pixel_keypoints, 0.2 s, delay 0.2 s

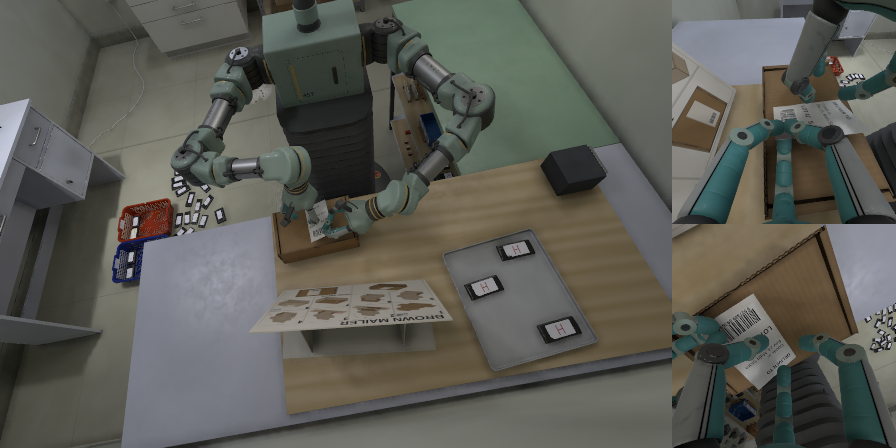R -92 -29 924, 4 44 90, -66 -66 36, 40, tips 0 -28 147, 24 14 146, -25 14 147. L -22 16 906, -77 34 55, -39 -92 1, 2, tips 0 8 146, 5 -5 146, -11 -6 145. Base. Camera 1785, -13 -42 -90

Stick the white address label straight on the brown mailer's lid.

R462452503475496502461473505t500500500i501500500m500500500 L525485500491504500492510500t500498499i497502498m500500500 B500500500
